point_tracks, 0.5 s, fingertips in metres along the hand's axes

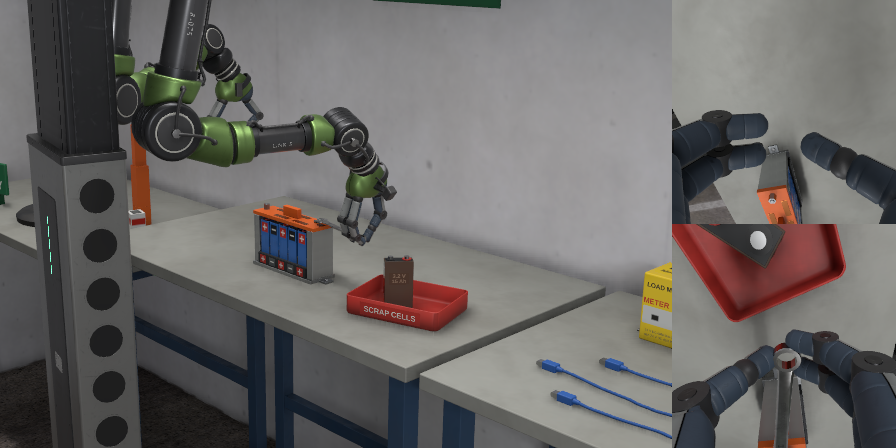R 52 24 2005, -8 93 35, -76 17 -62, 8, tips 0 -13 144, 12 10 145, -12 13 145. L -242 -210 2410, 0 96 27, 91 -11 40, 22, tips 0 20 130, 12 -19 131, -12 -19 131. Base. Camera 708, 0 -96 -27
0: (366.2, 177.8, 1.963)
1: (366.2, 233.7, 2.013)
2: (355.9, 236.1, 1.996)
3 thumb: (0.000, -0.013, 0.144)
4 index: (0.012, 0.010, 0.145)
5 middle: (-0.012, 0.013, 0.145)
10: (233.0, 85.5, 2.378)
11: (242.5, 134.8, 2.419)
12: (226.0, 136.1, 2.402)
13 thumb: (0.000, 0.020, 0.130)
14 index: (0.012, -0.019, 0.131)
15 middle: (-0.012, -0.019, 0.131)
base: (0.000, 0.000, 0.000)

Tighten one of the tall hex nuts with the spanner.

0: (370.8, 176.8, 1.967)
1: (368.8, 233.0, 2.015)
2: (361.8, 234.9, 2.002)
3 thumb: (0.000, 0.012, 0.131)
4 index: (0.012, -0.005, 0.139)
5 middle: (-0.012, -0.010, 0.133)
10: (232.8, 85.3, 2.377)
11: (242.4, 134.7, 2.418)
12: (225.8, 136.0, 2.401)
